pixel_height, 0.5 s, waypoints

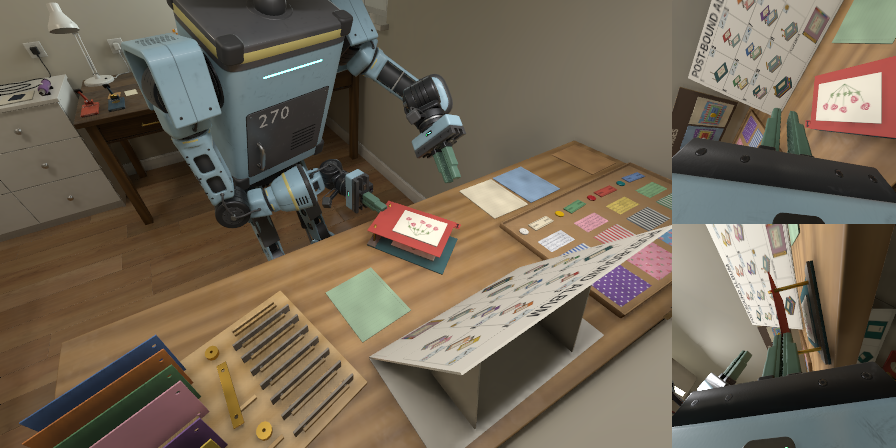R 101 545 631, 62 0 -78, 0 100 0, 1. L 245 416 588, 24 54 -81, -51 78 37, 10. Base. Camera 600, -2 69 73, 100 3 0

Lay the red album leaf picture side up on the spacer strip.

R380216024500501500511 L450175183 B500500500
